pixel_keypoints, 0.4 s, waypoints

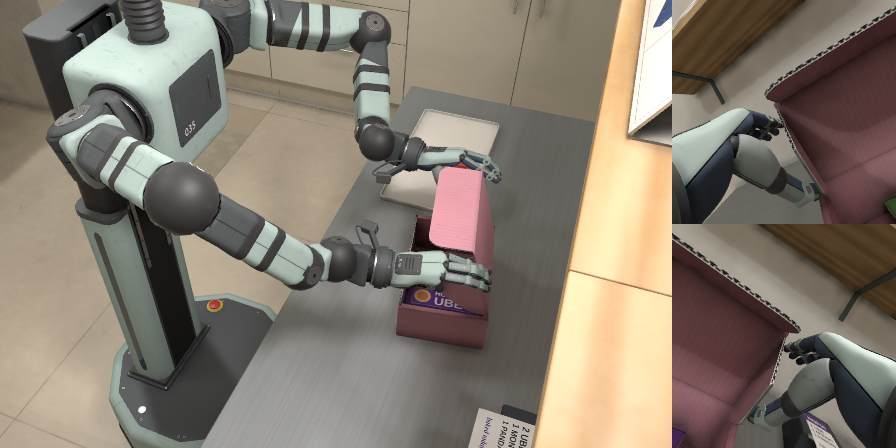R 195 91 1050, 75 43 50, 64 -29 -71, 81, tips 13 -5 103, 18 89 104, 3 90 105, -11 90 102. L 250 -59 1221, 61 79 10, -72 49 49, 81, tips 14 6 103, 18 -89 104, 3 -89 106, -11 -90 102. Base. Camera 1779, -1 -72 -69

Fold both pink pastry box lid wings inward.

R574547488602604490653581491t502499500i500499500m500500500r500500500 L601360500617458502661416500t501499500i500500500m500500500r500500500 B500500500
